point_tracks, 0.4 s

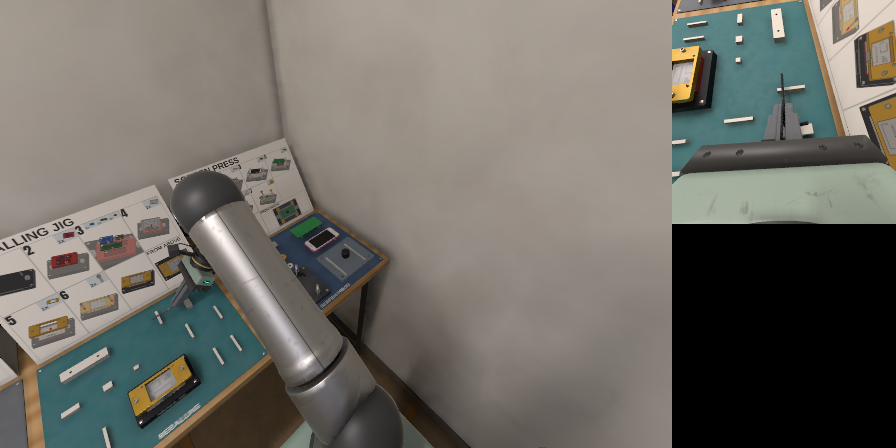R -435 210 755, -57 82 7, -65 -50 57, 3. Base. Camera 706, 0 -75 -67
0: (200.0, 264.2, 0.746)
1: (178.2, 302.4, 0.748)
2: (175.4, 296.8, 0.761)
base: (0.000, 0.000, 0.000)

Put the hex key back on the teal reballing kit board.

0: (203.2, 268.5, 0.769)
1: (179.2, 304.8, 0.766)
2: (176.8, 300.0, 0.777)
